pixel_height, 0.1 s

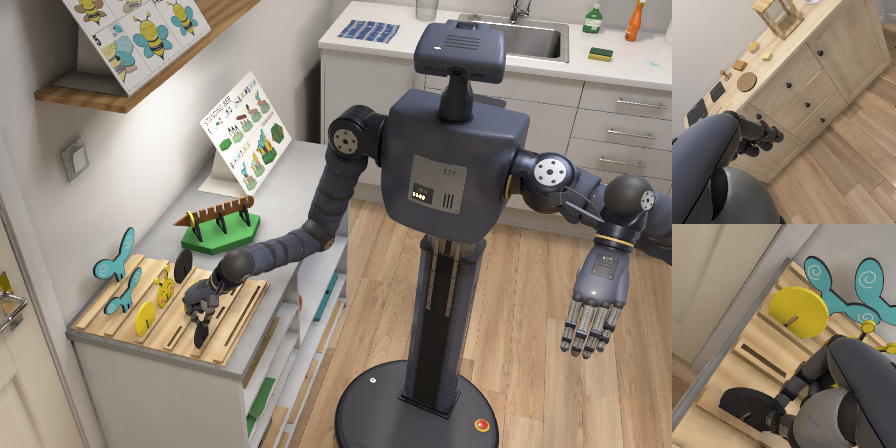R -313 1154 1135, 0 100 0, -96 0 27, 0, tips 15 40 124, 16 56 125, 7 44 69, -10 40 61, -21 39 55. L 411 766 761, 0 100 0, 46 0 89, 96, tips 15 12 123, 21 -106 124, 4 -106 125, -13 -107 122, -28 -104 102. Base. Camera 1223, 1 60 80, 100 -2 0

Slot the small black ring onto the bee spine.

R200315089t501511496i502489496m500500497r500501497l500500498 L576322457 B500500500
